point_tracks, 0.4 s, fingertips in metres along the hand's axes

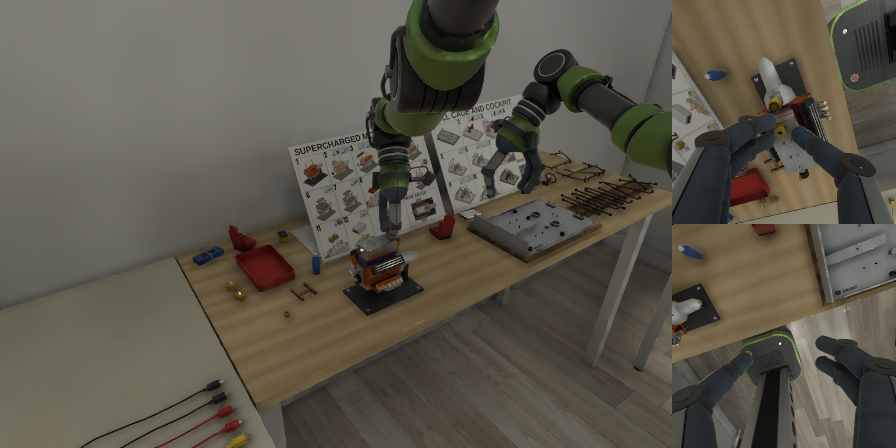R 367 -77 937, 3 87 50, 95 -17 25, 65, tips 0 -42 145, 12 40 146, -12 40 146. L 116 12 936, 2 85 53, 6 52 -85, 16, tips 0 16 145, 12 -16 147, -12 -17 147. Base. Camera 1421, -3 -87 -50
0: (517.8, 132.2, 0.877)
1: (490.5, 190.1, 0.927)
2: (524.7, 183.9, 0.948)
3 thumb: (0.000, -0.042, 0.145)
4 index: (0.012, 0.040, 0.146)
5 middle: (-0.012, 0.040, 0.146)
10: (392.6, 177.2, 0.873)
11: (391.1, 233.0, 0.921)
12: (388.3, 224.0, 0.951)
13 thumb: (0.000, 0.016, 0.145)
14 index: (0.012, -0.016, 0.147)
15 middle: (-0.012, -0.017, 0.147)
base: (0.000, 0.000, 0.000)

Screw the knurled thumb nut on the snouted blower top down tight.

0: (515.0, 132.5, 0.883)
1: (488.1, 190.1, 0.932)
2: (522.5, 183.9, 0.953)
4 index: (0.012, 0.041, 0.146)
10: (390.0, 177.6, 0.881)
11: (394.5, 232.7, 0.928)
12: (382.4, 226.2, 0.954)
base: (0.001, 0.000, 0.000)
